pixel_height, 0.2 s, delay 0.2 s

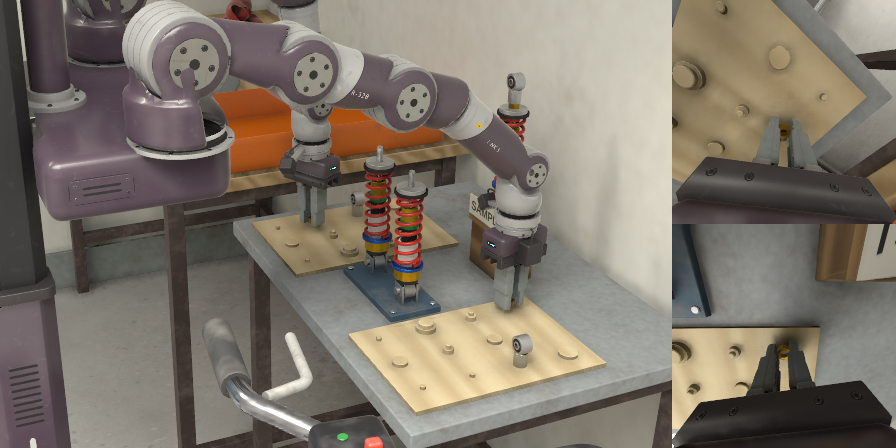R 284 819 1470, 0 100 0, 83 0 56, 16. L -33 820 1769, 1 100 0, -79 0 61, 16. Base. Camera 840, 1 43 90, 100 -1 0

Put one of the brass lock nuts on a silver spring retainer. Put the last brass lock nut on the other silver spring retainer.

R501273087500500500484 L322191084500474501484 B500500500
